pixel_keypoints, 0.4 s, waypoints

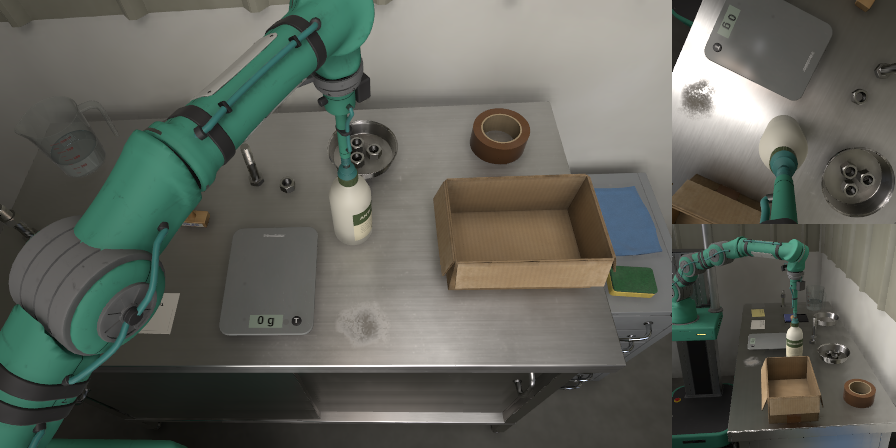R 19 -82 819, 8 52 85, -57 -68 47, 40. Camera 829, -8 -53 -85

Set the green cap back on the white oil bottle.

R505343485522435487498405486
